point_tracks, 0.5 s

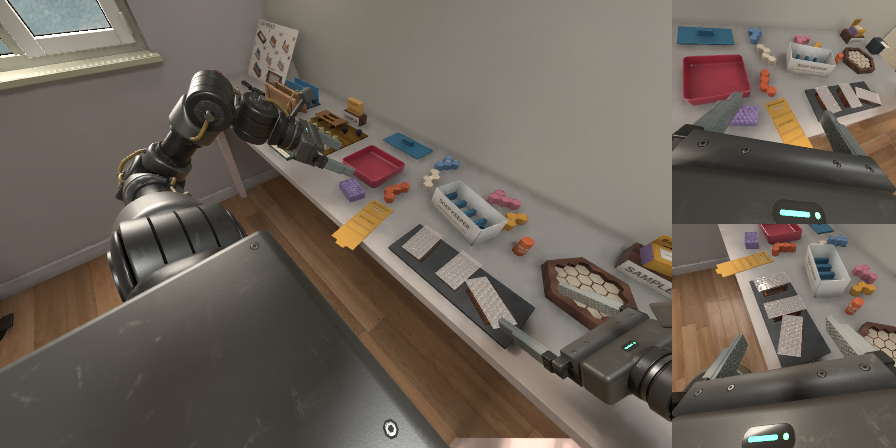R 323 135 383, -21 -23 95, 89 -45 9, 110. L 14 -162 581, 83 21 52, 23 71 -66, 110. Base. Camera 525, 0 -66 -75
0: (646.4, 368.8, 0.269)
1: (504.2, 328.1, 0.377)
2: (570.4, 288.4, 0.389)
10: (295.3, 136.2, 0.519)
11: (347.9, 171.3, 0.538)
12: (334.6, 142.7, 0.624)
base: (0.000, 0.000, 0.000)

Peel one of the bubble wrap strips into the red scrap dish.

0: (646.4, 368.7, 0.270)
1: (504.2, 328.1, 0.378)
2: (570.3, 288.4, 0.389)
10: (313.4, 151.3, 0.532)
11: (367.1, 181.8, 0.531)
12: (348.8, 164.8, 0.639)
